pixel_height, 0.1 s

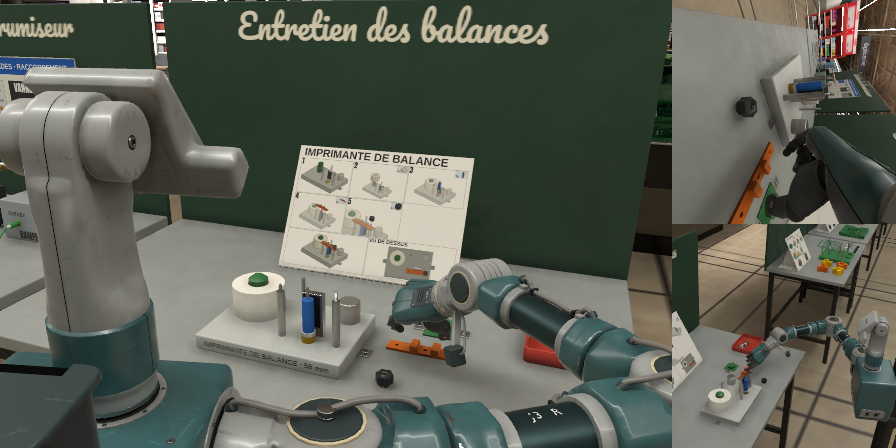R 144 518 914, 23 76 61, -93 -1 36, 39, tips 15 10 124, 15 84 126, 6 43 74, -10 40 66, -22 39 60. Base. Camera 572, 0 33 94, 100 0 0

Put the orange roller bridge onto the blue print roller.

R423330051499500500501t500500500i500500500m500500500r500500500l501500499 B500500500
